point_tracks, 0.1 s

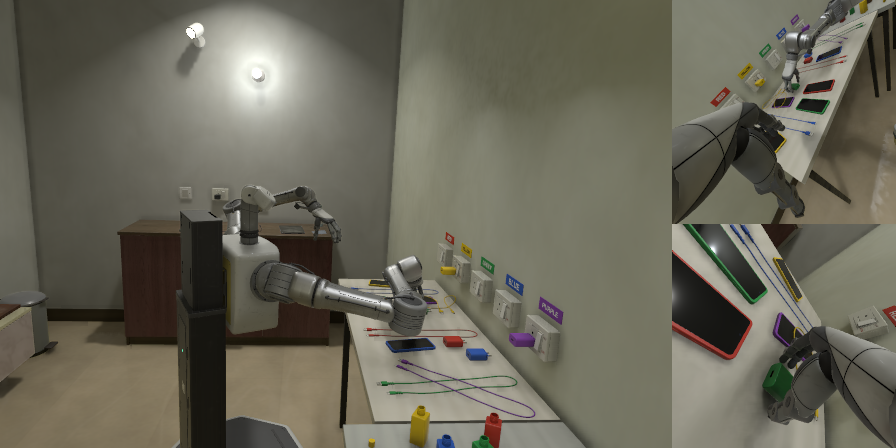R 326 335 1820, 30 94 16, 5 -19 98, 66, tips 12 10 134, 25 92 136, 6 92 135, -11 43 71. L -52 72 2142, 3 99 15, -85 -5 53, 104, tips 9 10 133, 25 -112 135, 6 -113 135, -11 -113 131. Base. Camera 690, 4 -98 -19
0: (408.1, 279.2, 1.800)
1: (417.8, 310.8, 1.778)
2: (415.0, 302.9, 1.862)
3: (0.012, 0.010, 0.134)
4: (0.025, 0.092, 0.136)
5: (0.006, 0.092, 0.135)
6: (-0.011, 0.043, 0.071)
10: (323.1, 213.1, 2.124)
11: (313.2, 237.4, 2.175)
12: (335.2, 239.2, 2.110)
13: (0.009, 0.010, 0.133)
14: (0.025, -0.112, 0.135)
15: (0.006, -0.113, 0.135)
16: (-0.011, -0.113, 0.131)
base: (0.000, 0.000, 0.000)

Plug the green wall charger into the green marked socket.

0: (408.5, 280.5, 1.801)
1: (418.2, 312.0, 1.779)
2: (415.5, 304.1, 1.863)
3: (0.012, 0.011, 0.134)
5: (0.007, 0.092, 0.135)
10: (323.0, 213.0, 2.124)
11: (313.1, 237.4, 2.175)
12: (335.1, 239.2, 2.110)
